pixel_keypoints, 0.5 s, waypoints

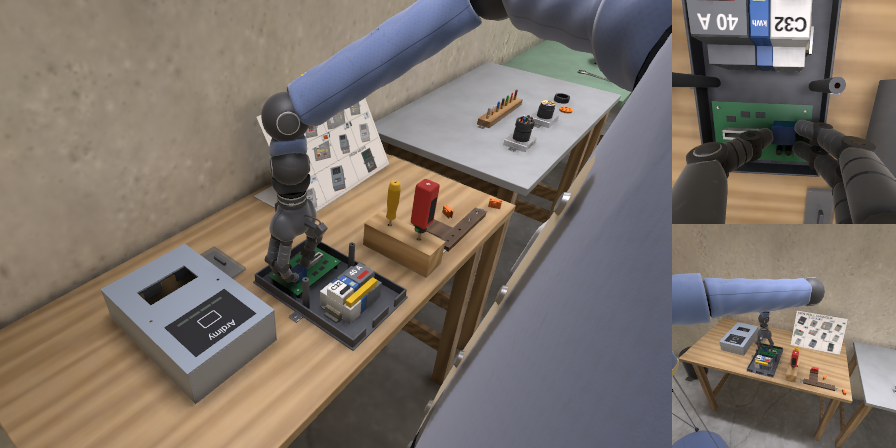R -89 95 1088, 0 79 62, -66 46 -59, 26, tips 0 -26 176, 15 23 178, -15 23 178. Base. Camera 790, 2 -80 -60

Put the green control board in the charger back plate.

R457501503468554504452572500t500497500i500503500m500503500 B500500499
